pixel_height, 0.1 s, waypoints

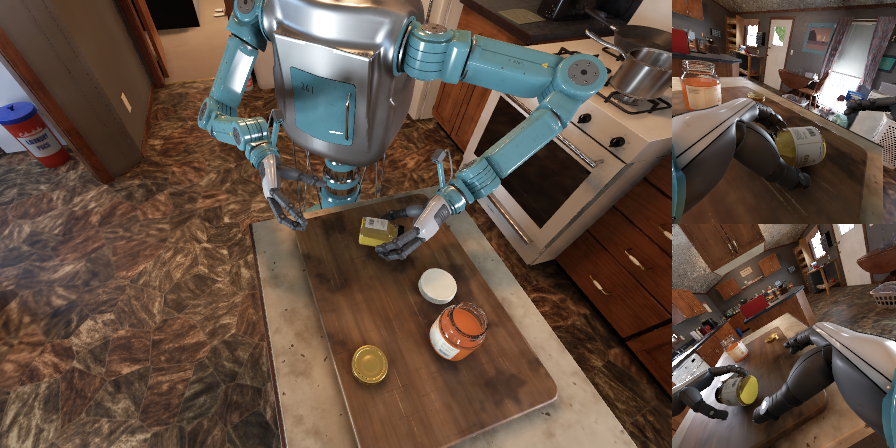R -39 476 433, 89 34 -30, -32 0 -95, 96, tips 15 -12 123, 21 106 124, 4 106 125. L 115 523 390, -81 57 11, 20 10 97, 80, tips 15 0 125, 21 -94 125, 4 -94 125. Camera 576, 2 79 62, 100 -2 0

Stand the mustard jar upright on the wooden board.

R311201100498500500500t500500500i500500500m500501500 L384232052500501500495t500497500i500506501m500504500
